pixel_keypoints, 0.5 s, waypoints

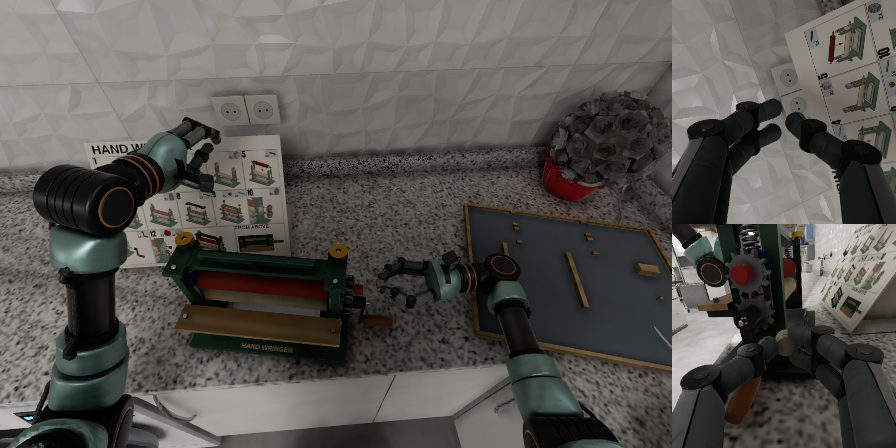R 103 122 638, -100 6 -6, -9 -73 68, 7, tips 0 -13 145, 12 11 146, -12 12 147. L -227 -141 549, 21 -49 85, -35 77 53, 3, tips 0 10 145, 12 -10 147, -12 -9 146. Base. Head 0 49. Camera 656, 0 -66 -75

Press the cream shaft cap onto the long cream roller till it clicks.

R603582494547595499545582491t500517492i500487494m500485494 L317416496365391499367370493t500500500i500500499m500499500 B474568391 E499500
